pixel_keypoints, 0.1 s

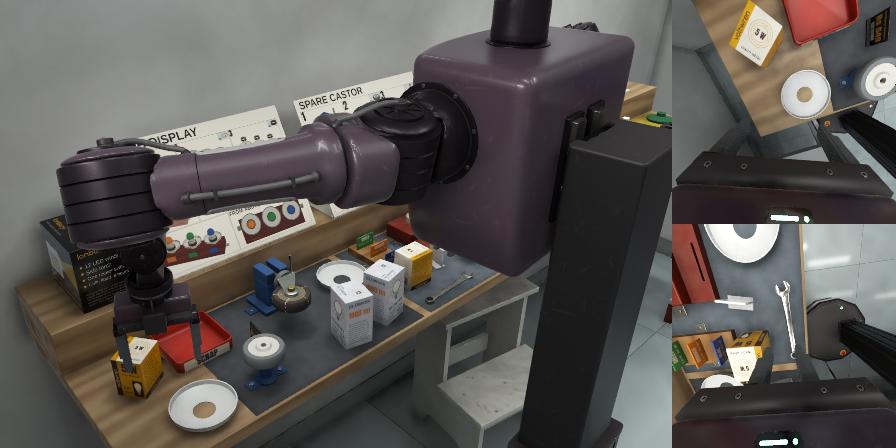R 243 51 1385, 0 88 48, 63 37 -68, 30. L -278 213 999, 1 88 47, 96 -14 24, 97. Base. Camera 810, -1 -88 -47

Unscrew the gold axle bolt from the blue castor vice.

R590447473580515474593527475 L315603501364686501290706501 B500500500
